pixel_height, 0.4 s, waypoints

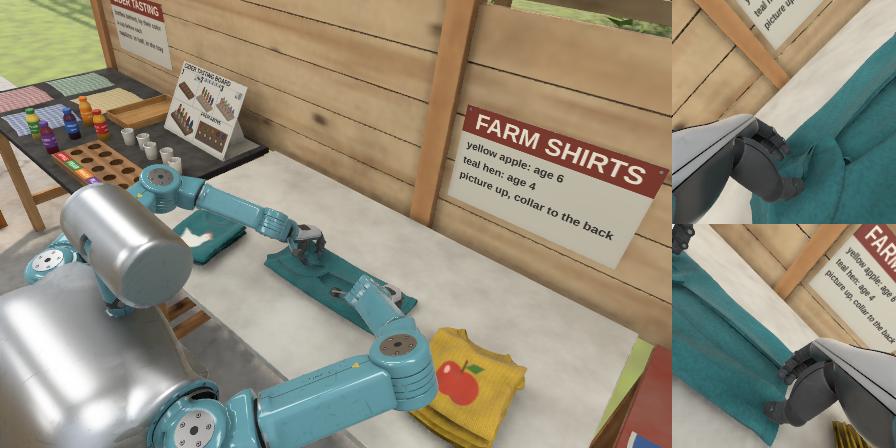R 162 877 786, 7 99 8, 63 -11 77, 37, tips 15 21 124, 21 73 126, 4 73 126. L -32 872 1006, 9 99 11, -66 14 -73, 38, tips 15 -21 124, 21 -73 125, 4 -73 125. Base. Camera 906, 3 60 80, 100 -4 0

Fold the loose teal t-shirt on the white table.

R389311031509500492506t500497500i500504500m500503500 L322247034506500494506t500503500i500496500m500497500 B500500500
